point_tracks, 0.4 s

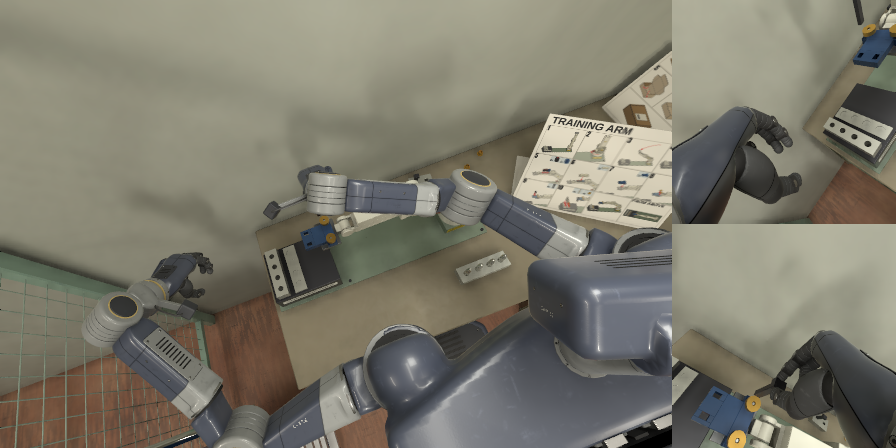R -51 -56 793, 8 41 91, -34 -84 42, 2, tips 15 34 124, 16 58 126, 7 45 63, -10 43 56, -22 41 51. L -308 131 760, 13 39 91, -9 92 -38, 34, tips 15 -22 124, 24 -71 125, 6 -71 125, -10 -40 66, -21 -39 60. Base. Camera 1065, -13 -39 -91
0: (305.6, 172.0, 0.685)
1: (315.3, 203.3, 0.789)
2: (312.4, 195.9, 0.798)
3: (0.015, 0.034, 0.124)
4: (0.016, 0.058, 0.126)
5: (0.007, 0.045, 0.063)
6: (-0.010, 0.043, 0.056)
7: (-0.022, 0.041, 0.051)
10: (171.6, 265.2, 0.651)
11: (199.0, 291.0, 0.750)
12: (204.7, 268.2, 0.771)
13: (0.015, -0.022, 0.124)
14: (0.024, -0.071, 0.125)
15: (0.006, -0.071, 0.125)
16: (-0.010, -0.040, 0.066)
17: (-0.021, -0.039, 0.060)
base: (0.000, 0.000, 0.000)

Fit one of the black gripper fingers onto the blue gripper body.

0: (285.0, 196.9, 0.693)
1: (299.2, 223.4, 0.798)
2: (296.8, 216.5, 0.806)
3: (0.017, 0.050, 0.119)
4: (0.018, 0.043, 0.121)
6: (-0.010, 0.042, 0.056)
7: (-0.021, 0.041, 0.052)
10: (171.4, 265.4, 0.651)
11: (198.9, 291.2, 0.750)
12: (204.6, 268.3, 0.771)
